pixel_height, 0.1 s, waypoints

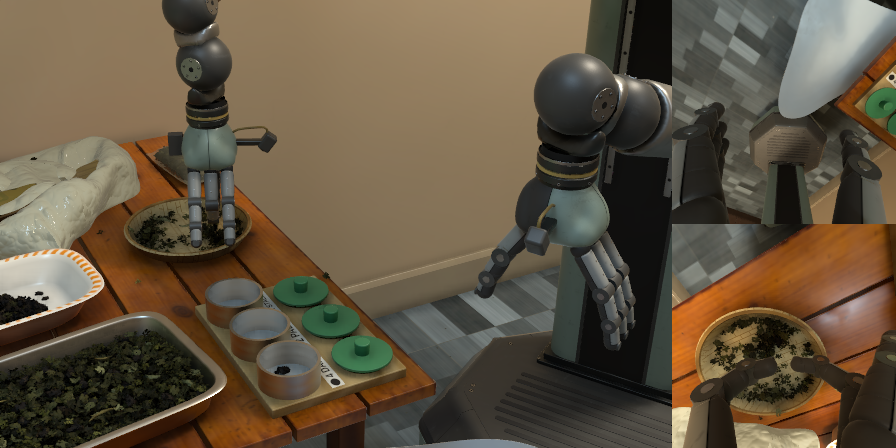R -179 672 1322, 1 100 -3, 10 -3 -99, 13, tips 0 -16 129, 23 102 129, 0 14 130, -23 102 129. L 227 561 900, 0 100 0, -85 0 53, 126, tips 0 76 145, 23 -74 147, 0 -74 147, -23 -74 147. Base. Camera 724, 0 46 89, 100 0 0

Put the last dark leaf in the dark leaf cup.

R209226031500500500498t500501500m500498500r500499501 L550304162500500500500 B500500500
